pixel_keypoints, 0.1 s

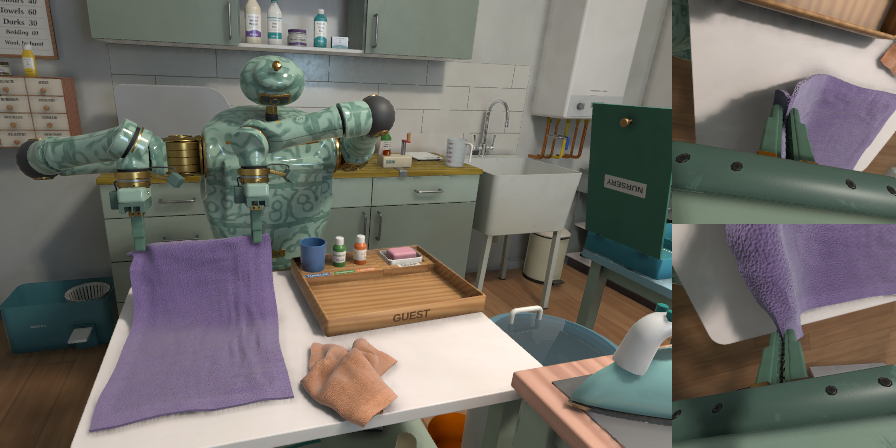R -407 42 877, 2 98 18, 29 17 -94, 4. L -177 28 940, 1 98 17, 30 16 -94, 6. Base. Camera 495, 4 -95 -32

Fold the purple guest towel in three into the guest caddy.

R295413461302503448300505453 L418409465423494452421493460 B500500500
